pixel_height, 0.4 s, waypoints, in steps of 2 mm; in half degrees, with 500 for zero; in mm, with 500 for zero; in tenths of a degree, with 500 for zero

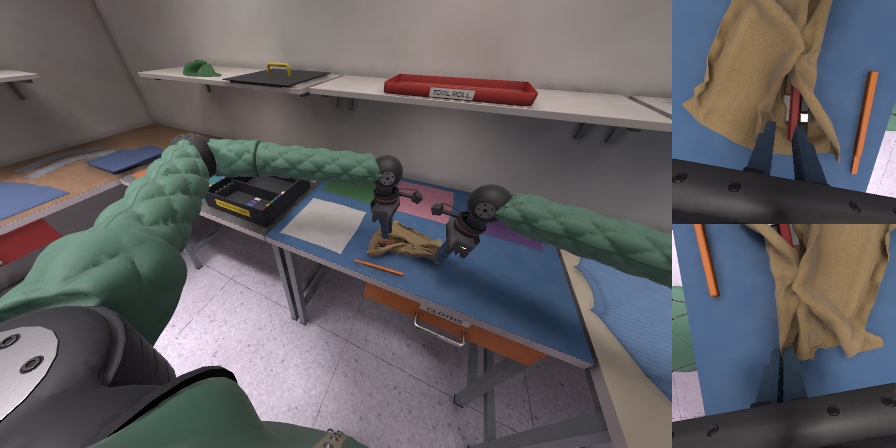R 301 505 434, -23 97 8, 33 0 95, 2. L 162 495 529, 14 99 -8, -51 0 -86, 20. Base. Camera 1306, 0 66 76, 100 0 0

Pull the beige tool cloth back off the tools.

R438256401500500500498 L388237399498481497497 B500500500
